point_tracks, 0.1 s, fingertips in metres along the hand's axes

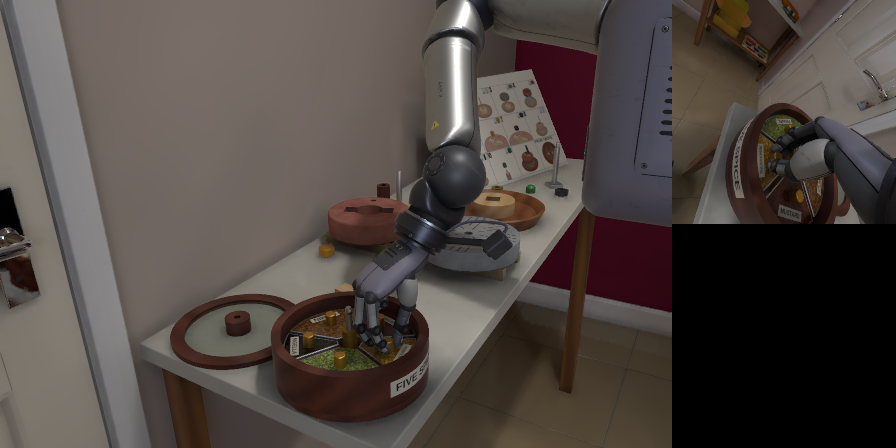R 61 134 644, 7 93 35, -92 20 -34, 7, tips 13 30 105, 20 49 105, 6 50 106, -8 36 48. Base. Camera 418, -5 -93 -36
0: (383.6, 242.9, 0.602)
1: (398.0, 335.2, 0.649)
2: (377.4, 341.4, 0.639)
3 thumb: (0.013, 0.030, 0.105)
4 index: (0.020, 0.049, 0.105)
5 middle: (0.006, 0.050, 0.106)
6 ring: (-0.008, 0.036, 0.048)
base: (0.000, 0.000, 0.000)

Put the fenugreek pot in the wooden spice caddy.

0: (383.7, 243.2, 0.602)
1: (398.9, 335.2, 0.649)
2: (376.9, 341.8, 0.640)
3 thumb: (0.013, 0.028, 0.105)
4 index: (0.020, 0.050, 0.105)
5 middle: (0.006, 0.051, 0.106)
6 ring: (-0.008, 0.035, 0.049)
